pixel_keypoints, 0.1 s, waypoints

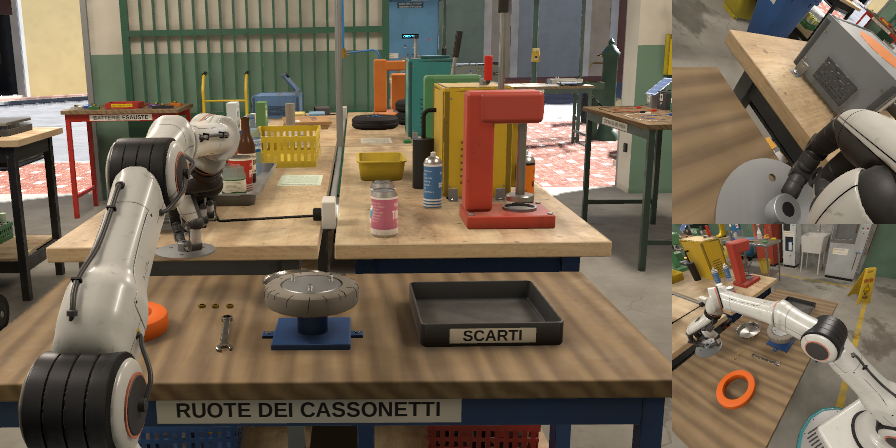R -319 55 1684, 0 97 24, -47 -22 86, 12, tips 24 43 155, 25 89 157, 9 64 89, -14 61 80, -31 60 72. Base. Camera 523, -2 -97 -22

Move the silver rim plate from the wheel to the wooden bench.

R350503512353584516351581510t501513495i501486493m500500500r500500500l501499500 B500500500
